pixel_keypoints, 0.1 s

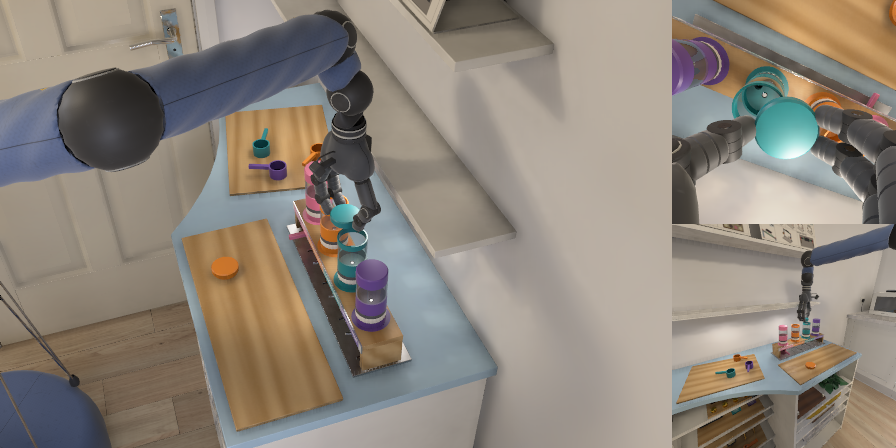R 20 -22 1411, -1 74 68, -64 -53 56, 48, tips 0 -35 176, 15 36 178, -15 35 178. Camera 1152, -1 -75 -66

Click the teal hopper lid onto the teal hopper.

R519408505527495507509473501t500528491i500478494m500478494
